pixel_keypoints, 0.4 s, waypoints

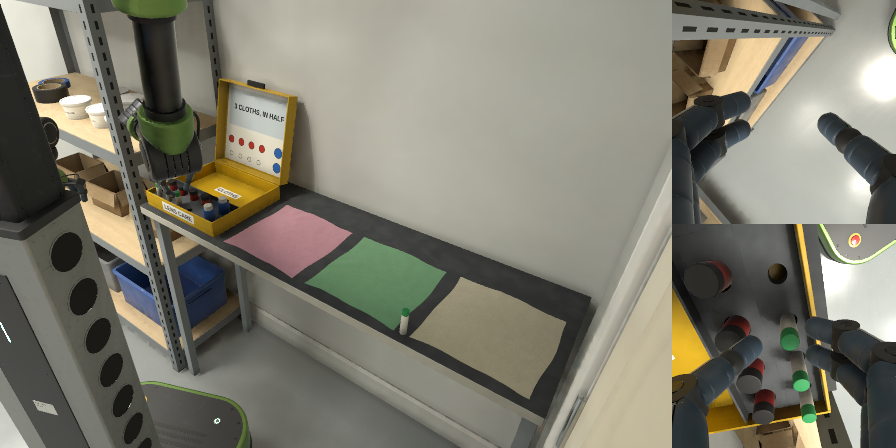R -453 -102 1307, -4 85 53, -70 36 -62, 32, tips 0 -25 146, 12 24 147, -12 23 146. L -695 -42 1212, 2 48 88, -7 88 -48, 50, tips 0 34 145, 12 -32 147, -12 -32 147. Base. Camera 718, 2 -84 -54

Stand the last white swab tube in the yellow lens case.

R339369482354425485335434480t500500500i500500500m500500500 L214437500234494499244456502t500500500i500500500m500500500 B500500500
